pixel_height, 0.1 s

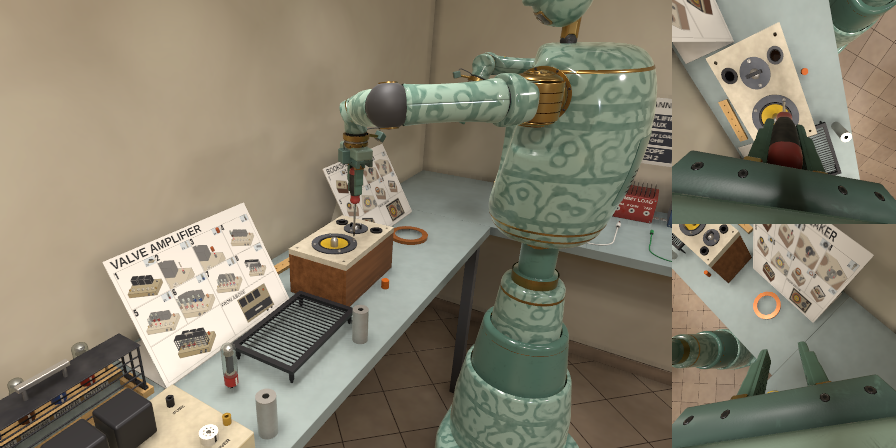R 447 341 1750, -41 89 -18, -39 1 92, 40. L 53 431 1241, 0 100 1, 40 1 -92, 29. Base. Camera 735, 0 40 92, 100 0 0

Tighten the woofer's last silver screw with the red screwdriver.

R458118394 L354188302500500500472 B500500500
